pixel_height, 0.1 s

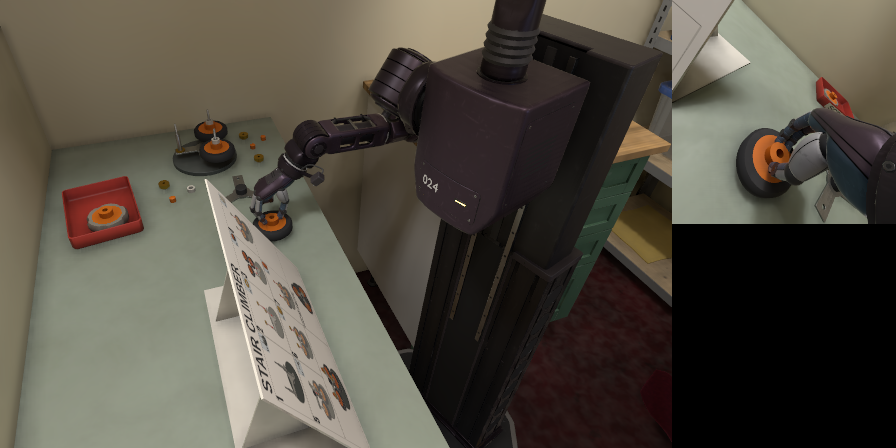R -127 707 847, 0 100 -1, -96 0 -28, 22, tips 12 22 104, 21 57 106, 6 56 105, -8 34 52, -18 33 48. Base. Camera 746, 2 65 76, 100 -2 0

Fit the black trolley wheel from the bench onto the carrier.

R268209052500503500484t503522493i498487496m499489496r500500498l500500499 B500500500
